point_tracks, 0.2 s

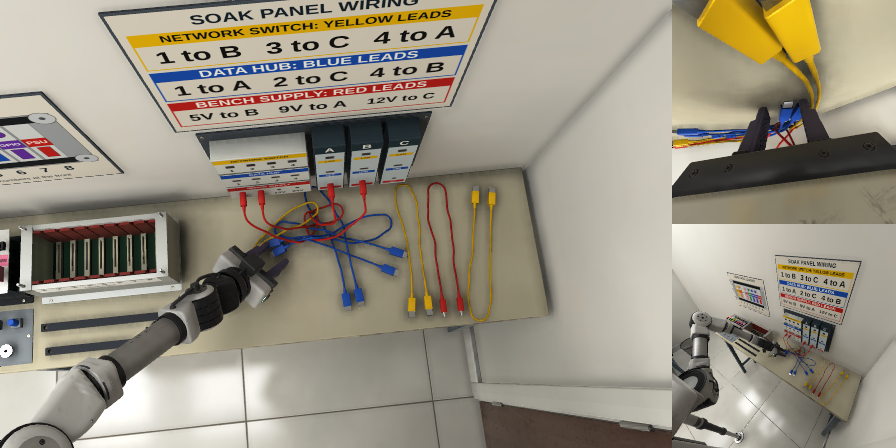R -125 65 1194, 46 -35 82, -75 -64 16, 40. Base. Camera 1189, 0 -25 -97
0: (236.2, 281.1, 1.096)
1: (283.3, 265.3, 1.189)
2: (261.0, 245.8, 1.199)
base: (0.000, 0.000, 0.000)

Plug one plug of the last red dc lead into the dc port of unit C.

0: (236.7, 280.9, 1.096)
1: (283.3, 264.8, 1.190)
2: (262.1, 246.2, 1.199)
